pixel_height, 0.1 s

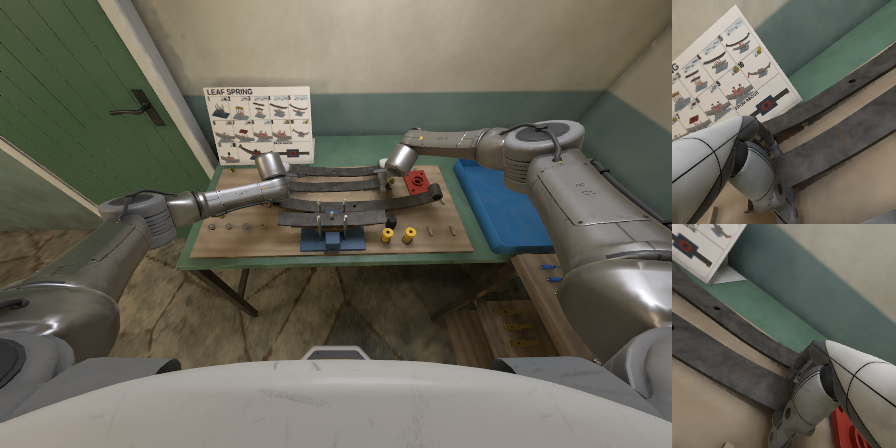R 178 654 652, -1 100 2, 0 -2 100, 27, tips 15 21 123, 17 80 123, 7 48 68, -11 47 60. L -190 659 640, 0 100 2, 7 2 -100, 27, tips 15 -20 123, 17 -79 123, 7 -48 68, -11 -46 60. Base. Head 0 55. Camera 686, 0 82 57, 100 0 0

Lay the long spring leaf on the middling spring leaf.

R379181038500500500484t502528491i505471487m500500500r500499500 L288185032500500500485t502470491i505529487m500500500r500501500 B500500500
